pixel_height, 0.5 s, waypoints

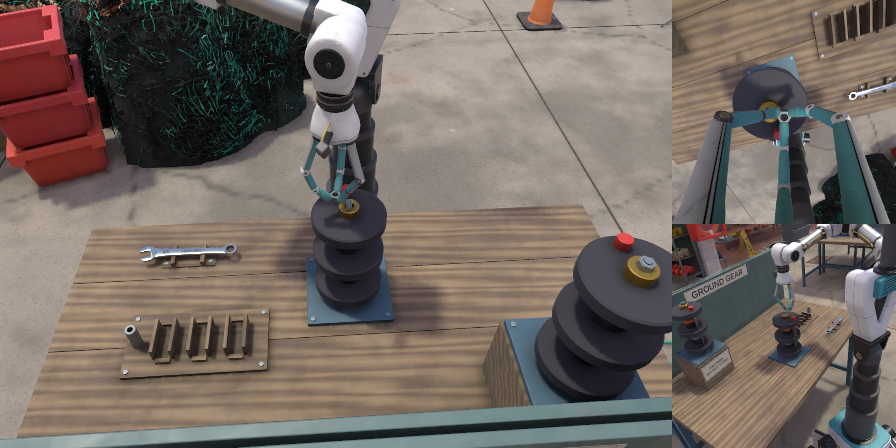R -8 667 704, -1 100 1, -72 -1 69, 14, tips 0 -13 199, 12 7 199, -12 7 199. Base. Camera 971, -1 73 68, 100 1 0

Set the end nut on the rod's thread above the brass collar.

R348192309500495499486t500512496i485491494m517490493 B500500500
